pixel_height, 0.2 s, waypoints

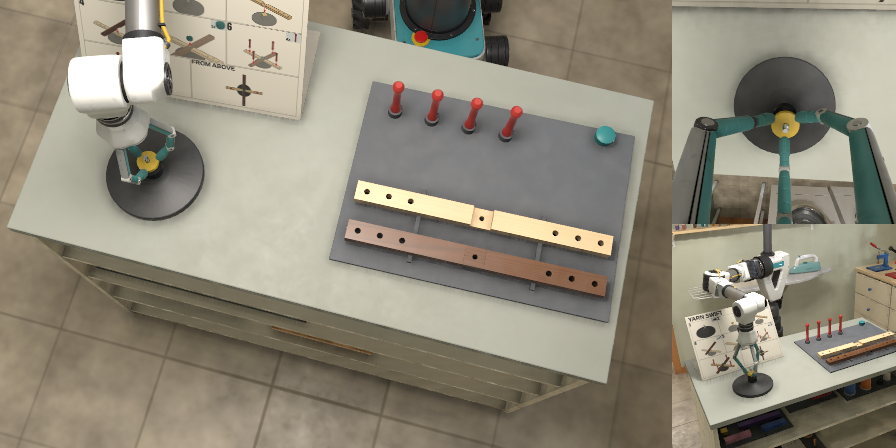R -345 1346 532, 1 100 -1, 76 -1 -65, 30, tips 0 -20 198, 20 12 199, -18 11 198. Base. Camera 1422, -1 96 29, 100 1 0

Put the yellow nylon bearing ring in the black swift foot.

R146161067501500501485t501513496i478489492m520491493 B500500500
